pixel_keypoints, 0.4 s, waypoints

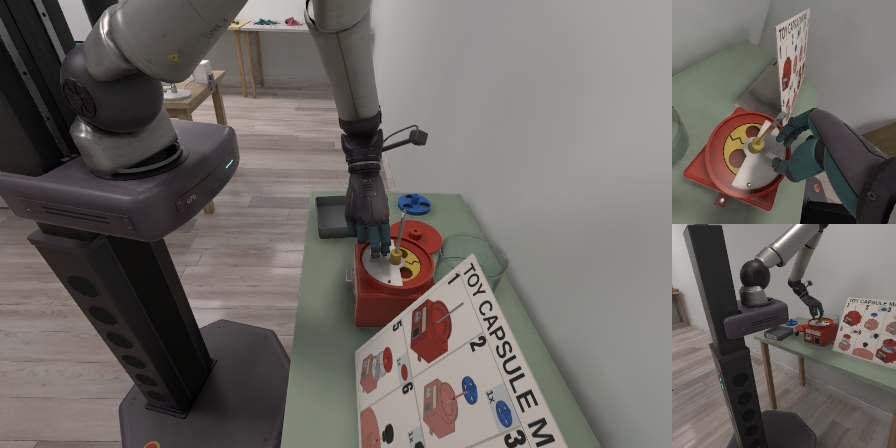R 81 37 620, 11 79 61, -1 61 -79, 24, tips 15 28 124, 24 66 126, 6 66 125, -10 40 66, -21 39 59. Base. Camera 1293, 3 -79 -61

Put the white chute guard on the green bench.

R538467526539533520541552528t500500500i500500500m500500500r500500499l500500500
